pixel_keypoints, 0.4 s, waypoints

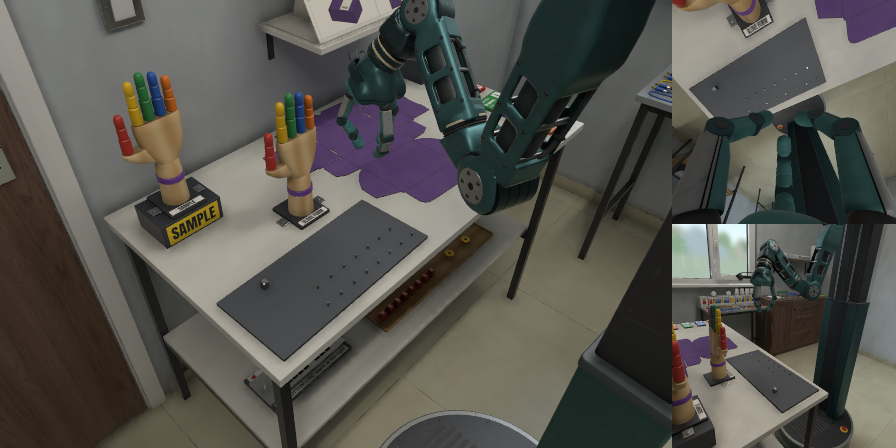R 65 -145 942, 0 75 66, 99 10 -12, 31, tips 0 -23 152, 21 12 152, -21 12 153. Base. Camera 790, -1 -75 -66

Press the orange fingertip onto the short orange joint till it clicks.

R543297499524388499555391498t500500500i500501500m499500500 B500500500
